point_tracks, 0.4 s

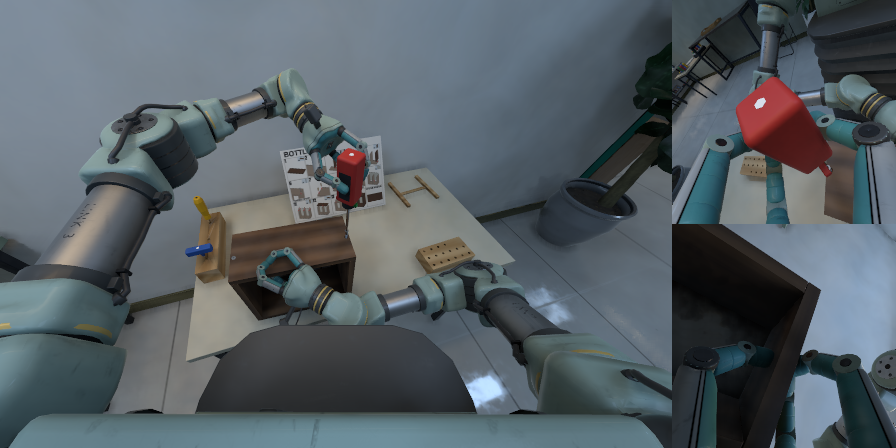R -171 96 535, -86 -39 34, 0 -66 -76, 10, tips 0 -19 133, 3 8 132, -9 8 131. L 41 -89 450, 60 79 -12, -75 50 -43, 31, tips 0 36 146, 4 -17 139, -6 -17 140. Base. Head 0 49. Camera 728, 0 -66 -75
0: (304.2, 287.9, 0.494)
1: (265.1, 266.5, 0.547)
2: (262.0, 259.9, 0.524)
3: (0.000, -0.019, 0.133)
4: (0.003, 0.008, 0.132)
5: (-0.009, 0.008, 0.131)
10: (320.1, 134.0, 0.465)
11: (346.0, 184.0, 0.439)
12: (364.2, 173.3, 0.461)
13: (0.000, 0.036, 0.146)
14: (0.004, -0.017, 0.139)
15: (-0.006, -0.017, 0.140)
base: (0.000, 0.000, 0.000)
head: (0.001, 0.851)

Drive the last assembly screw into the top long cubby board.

0: (304.2, 287.6, 0.495)
1: (265.3, 266.6, 0.548)
2: (262.0, 259.6, 0.524)
3: (0.000, 0.005, 0.113)
4: (-0.016, -0.016, 0.106)
5: (0.012, -0.007, 0.106)
10: (320.4, 137.2, 0.471)
11: (348.1, 185.4, 0.449)
12: (361.0, 177.9, 0.465)
13: (0.000, -0.006, 0.125)
14: (-0.015, 0.008, 0.118)
15: (0.016, 0.009, 0.117)
